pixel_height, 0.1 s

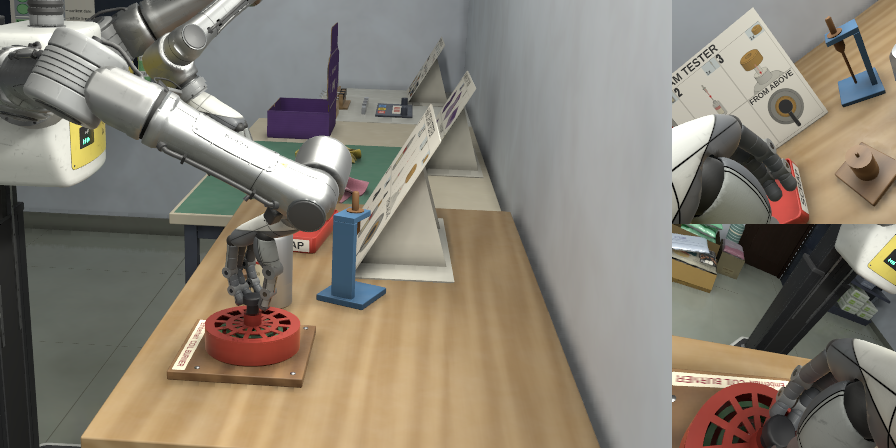R -107 484 1237, 0 100 -1, -77 0 64, 22, tips 15 31 134, 25 69 135, 6 69 135, -11 66 131. L -203 404 1702, 0 100 0, -100 0 4, 33, tips 15 -26 134, 25 -75 135, 6 -75 135, -11 -76 132. Base. Camera 577, 1 29 96, 100 -3 0

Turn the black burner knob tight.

R251296093501556499485t501521494i499490497m500497499r500500500 L223168173500500500501t500500500i500500500m500500500r500501500 B500500500
